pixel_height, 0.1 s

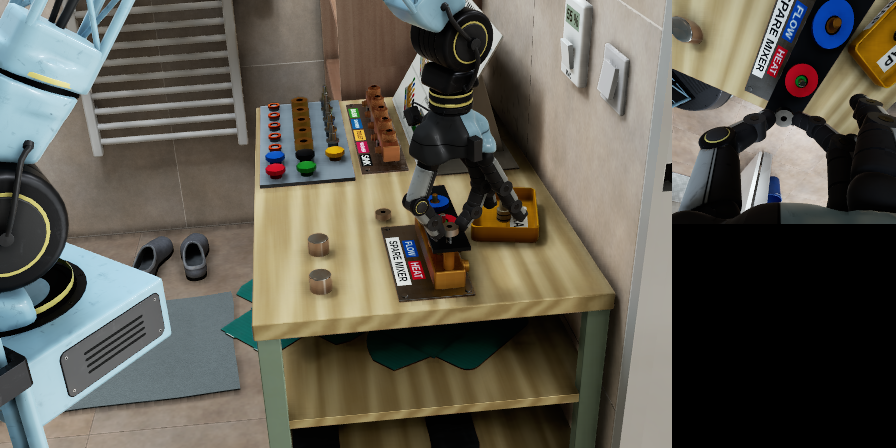R 132 609 1118, 0 100 1, 88 0 47, 21, tips 0 -23 175, 30 94 177, 0 21 178, -30 104 173. Camera 724, -3 47 88, 100 6 0

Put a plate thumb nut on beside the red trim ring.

R449224109500500500485t500510497i500500500m500484494r500503497
